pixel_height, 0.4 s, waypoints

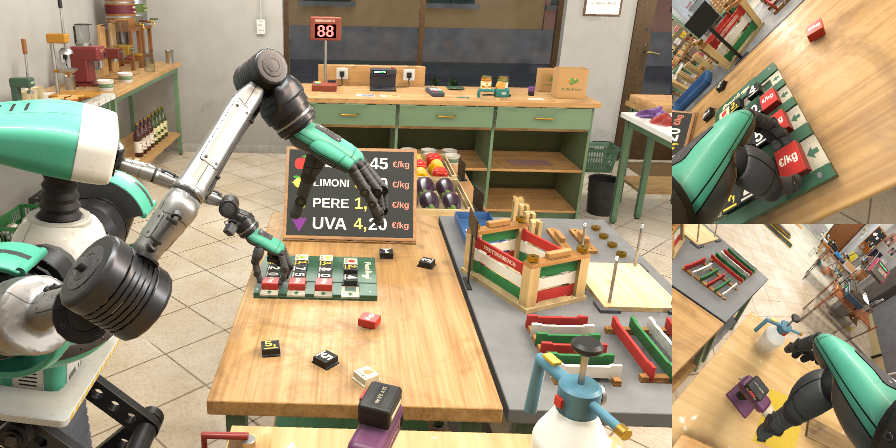R 6 313 896, 0 100 0, 100 0 -2, 96, tips 15 -12 123, 21 106 124, 4 106 125, -13 107 122, -28 104 102. L -158 739 1575, 1 100 -1, -100 1 3, 39, tips 15 -17 125, 24 -72 126, 6 -72 126, -10 -43 56, -22 -42 51. Base. Camera 775, 1 35 94, 100 -2 0

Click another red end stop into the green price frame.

R335211462500500500500 L271277037500500500510t500506500i500494500m500494500r500501500l500500500 B500500501
